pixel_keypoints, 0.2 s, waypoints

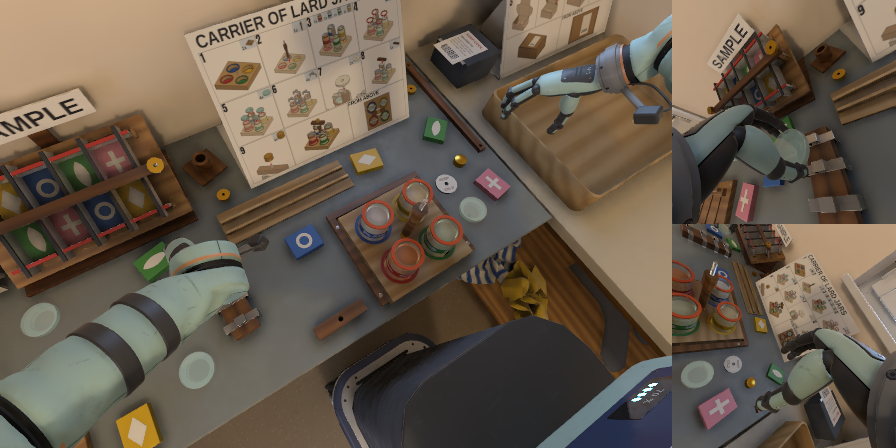R 331 -178 591, -6 41 91, -91 -40 12, 68, tips 12 -1 105, 18 79 106, 3 79 105. L -228 72 579, -6 41 91, 83 53 -18, 51, tips 13 -8 105, 18 -70 105, 3 -72 105. Base. Camera 656, 6 -41 -91

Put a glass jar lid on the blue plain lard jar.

R739256500718359499665330500i500500500m500500500 L375503504406562504383530504t501486498i500510499m500505499 B500500500
